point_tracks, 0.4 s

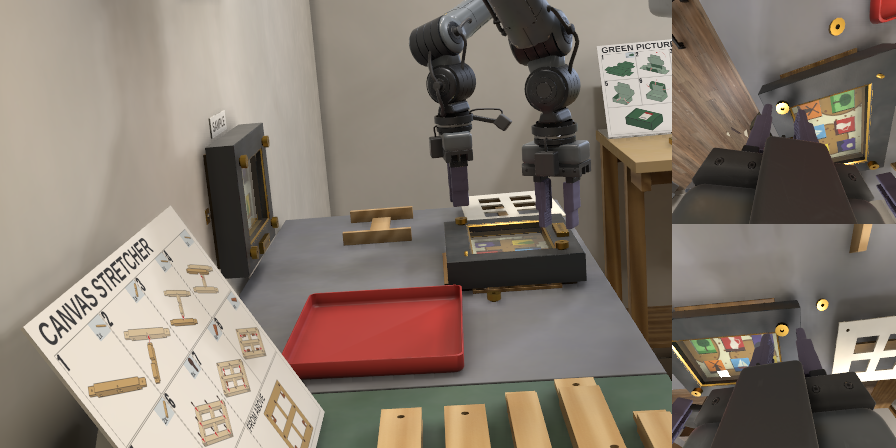R 225 -49 1797, 10 97 22, -1 -22 98, 34. L 352 -8 1559, 9 97 22, -82 -5 58, 34. Base. Camera 1349, -10 -97 -22
0: (453.6, 131.0, 1.771)
1: (460.1, 199.2, 1.770)
2: (456.3, 193.4, 1.823)
10: (554.2, 143.1, 1.532)
11: (541.7, 217.3, 1.574)
12: (573.9, 218.9, 1.543)
base: (0.000, 0.000, 0.000)

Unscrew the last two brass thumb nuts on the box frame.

0: (453.5, 131.1, 1.768)
1: (458.2, 199.5, 1.768)
2: (458.1, 193.5, 1.821)
10: (556.2, 142.5, 1.535)
11: (544.3, 216.3, 1.578)
12: (575.3, 218.5, 1.544)
